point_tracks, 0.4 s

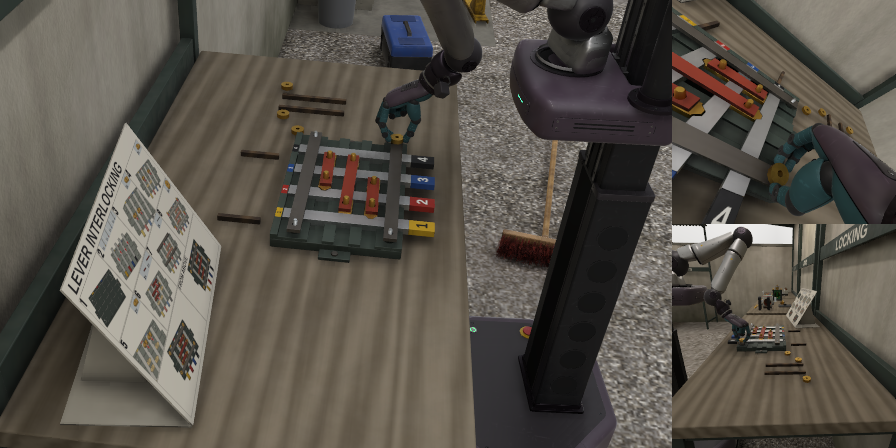R 134 -194 1751, -6 80 60, -97 -17 14, 20, tips 15 28 124, 24 64 125, 6 62 124, -10 43 56, -22 42 51. Base. Camera 951, 5 -80 -60
0: (401.9, 85.7, 1.679)
1: (405.1, 136.2, 1.749)
2: (387.0, 133.3, 1.754)
3: (0.015, 0.028, 0.124)
4: (0.024, 0.064, 0.125)
5: (0.006, 0.062, 0.124)
6: (-0.010, 0.043, 0.056)
7: (-0.022, 0.042, 0.051)
base: (0.000, 0.000, 0.000)

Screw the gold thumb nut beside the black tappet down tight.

0: (401.9, 85.9, 1.679)
1: (398.7, 137.8, 1.742)
2: (394.0, 131.9, 1.761)
3: (0.018, 0.050, 0.117)
4: (0.022, 0.053, 0.121)
5: (0.006, 0.057, 0.122)
6: (-0.010, 0.044, 0.056)
7: (-0.021, 0.042, 0.051)
